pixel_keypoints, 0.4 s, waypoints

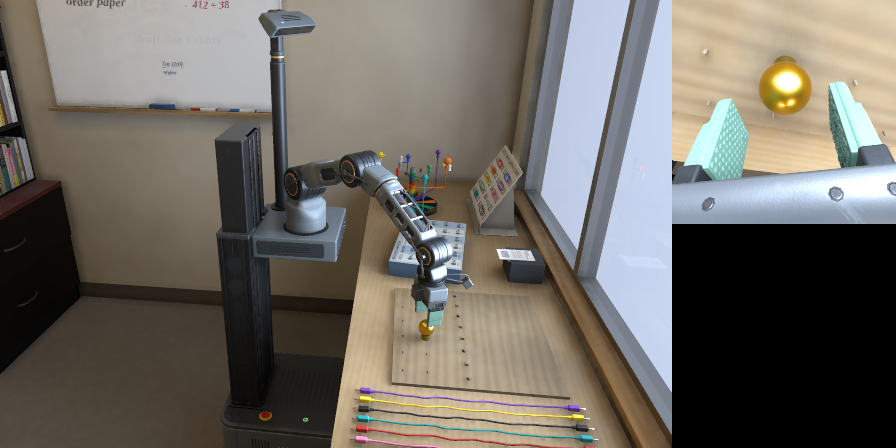R 249 245 1458, -1 91 40, 29 39 -87, 62. Base. Camera 896, 1 -92 -40

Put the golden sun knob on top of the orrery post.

R593596511583640510596665510
